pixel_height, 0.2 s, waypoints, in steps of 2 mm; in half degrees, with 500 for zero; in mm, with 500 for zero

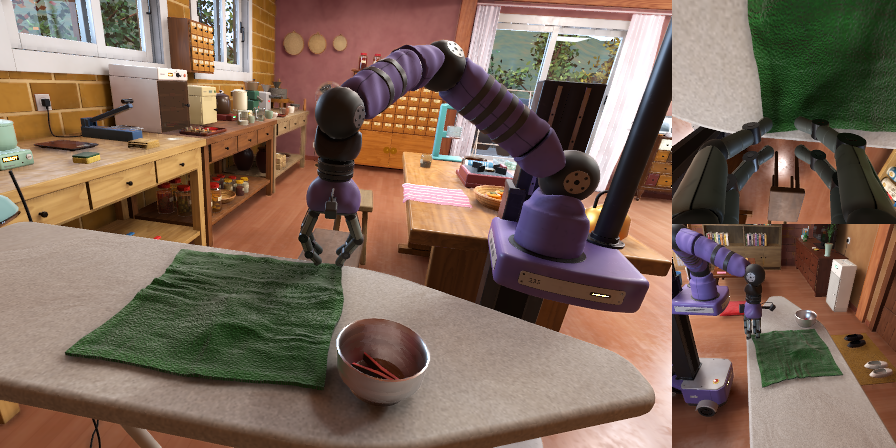R 11 293 604, 0 100 9, -100 0 2, 24, tips 18 -20 147, 18 20 147, -18 20 147, -18 -20 147. Camera 1201, 3 36 93, 100 -8 0

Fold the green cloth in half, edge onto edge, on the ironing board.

R328258449500500500501t500500500i500500499m500500499r500500500
